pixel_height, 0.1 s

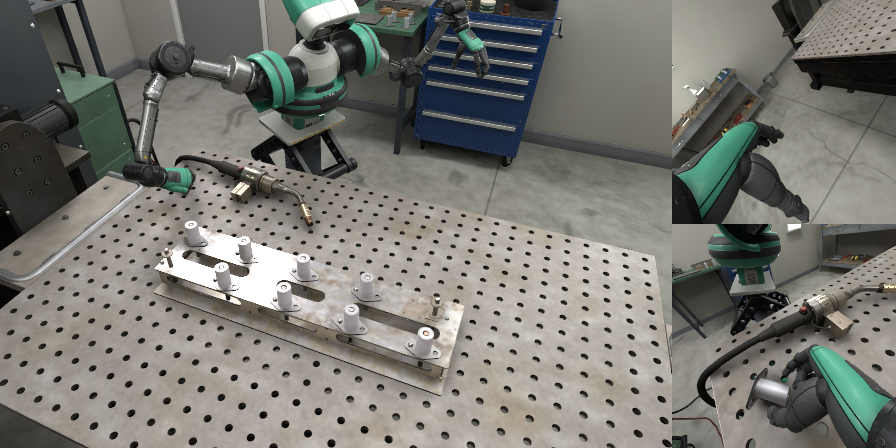R -498 870 1247, -29 71 65, 95 14 26, 32, tips 15 15 124, 15 79 126, 6 43 75, -10 40 66, -22 40 59. L 480 686 1692, 0 100 0, -68 0 73, 96, tips 15 12 123, 21 -106 124, 4 -106 125, -13 -107 122, -28 -104 102. Base. Camera 916, 0 64 77, 100 0 0

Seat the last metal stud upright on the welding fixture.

R180183031500499505493t500504500i500496500m500500500r500500500l500500500 L466069230 B500500500
